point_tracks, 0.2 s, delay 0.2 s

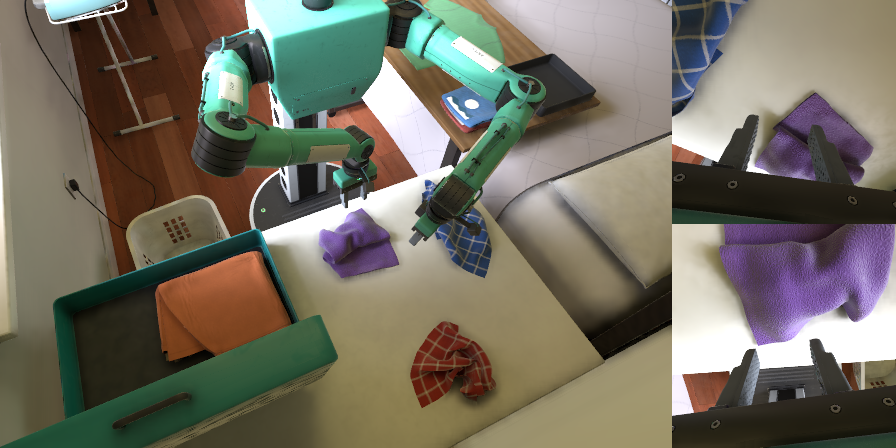R 52 -71 1225, 1 61 80, -87 40 -29, 51. L 224 26 1147, -18 43 88, -65 62 -44, 50. Base. Camera 1847, 3 -55 -84
0: (354.4, 168.2, 1.130)
1: (364.0, 193.3, 1.236)
2: (342.7, 203.0, 1.215)
10: (437.1, 212.3, 1.041)
11: (411.7, 241.2, 1.131)
12: (426.7, 224.5, 1.162)
base: (0.000, 0.000, 0.000)

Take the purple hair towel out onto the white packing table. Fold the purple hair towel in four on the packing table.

0: (359.7, 168.7, 1.153)
1: (369.1, 194.3, 1.257)
2: (347.6, 202.8, 1.238)
10: (418.7, 221.4, 1.057)
11: (395.8, 247.9, 1.152)
12: (415.8, 235.6, 1.176)
